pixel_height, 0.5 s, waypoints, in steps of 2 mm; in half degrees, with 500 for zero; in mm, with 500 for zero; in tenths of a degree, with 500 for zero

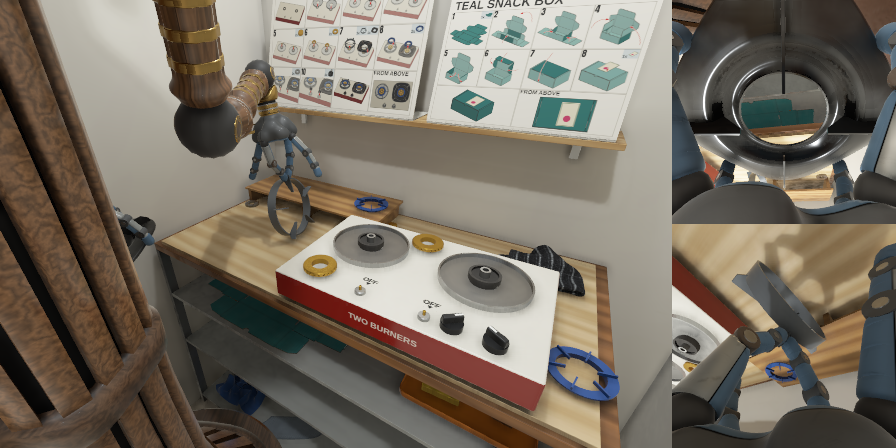R -159 349 983, 18 98 -9, 42 0 91, 0, tips 0 -7 178, 129 0 171, 0 9 178, -115 0 177. L -563 418 666, 12 98 13, -99 13 -5, 195, tips 0 126 167, 127 0 167, 0 -127 167, -127 0 167. Base. Camera 1362, -1 47 88, 100 1 0

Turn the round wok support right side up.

R273175501500500500500t500516489i501500500m502475482r500500500 L095249473t494459511i434499513m500564513r563499512 B500500500
